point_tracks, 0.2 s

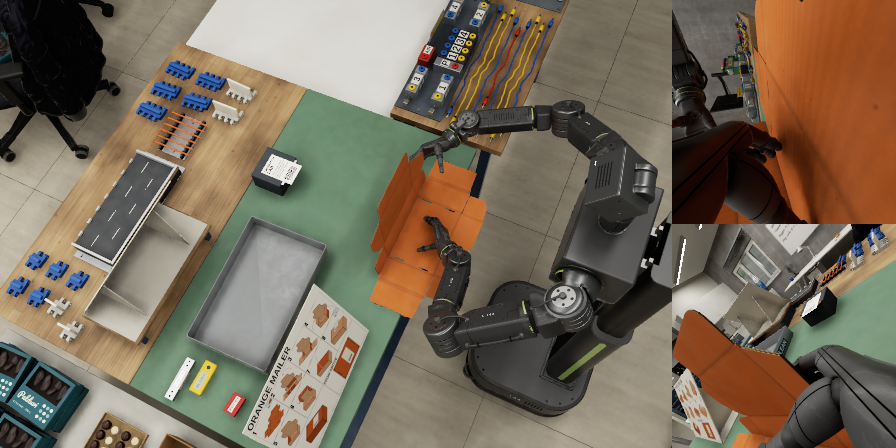R 277 -171 1924, -25 92 -30, -93 -14 33, 81, tips 13 -11 103, 19 80 107, 3 90 106, -11 90 102, -24 88 86. L 283 38 1992, -68 -1 74, -35 88 -32, 81, tips 10 12 102, 16 -90 104, 3 -90 105, -11 -90 102, -24 -88 86. Base. Camera 1853, -8 -42 -91
0: (432.9, 133.2, 1.961)
1: (441.1, 169.3, 1.908)
2: (409.0, 165.5, 1.941)
3: (0.013, -0.011, 0.103)
4: (0.019, 0.080, 0.107)
5: (0.003, 0.090, 0.106)
6: (-0.011, 0.090, 0.102)
7: (-0.024, 0.088, 0.086)
10: (454.7, 235.7, 1.904)
11: (419.0, 249.1, 1.976)
12: (428.7, 221.1, 2.008)
13: (0.010, 0.012, 0.102)
14: (0.016, -0.090, 0.104)
15: (0.003, -0.090, 0.105)
16: (-0.011, -0.090, 0.102)
17: (-0.024, -0.088, 0.086)
base: (0.000, 0.000, 0.000)

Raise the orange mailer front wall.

0: (447.8, 141.6, 1.959)
1: (458.9, 178.6, 1.914)
2: (426.1, 173.9, 1.928)
3: (0.013, -0.010, 0.103)
4: (0.018, 0.079, 0.107)
5: (0.003, 0.089, 0.106)
10: (454.2, 236.9, 1.912)
11: (419.2, 249.6, 1.985)
12: (428.2, 223.5, 2.016)
13: (0.029, 0.005, 0.104)
14: (0.026, -0.084, 0.106)
15: (0.003, -0.089, 0.106)
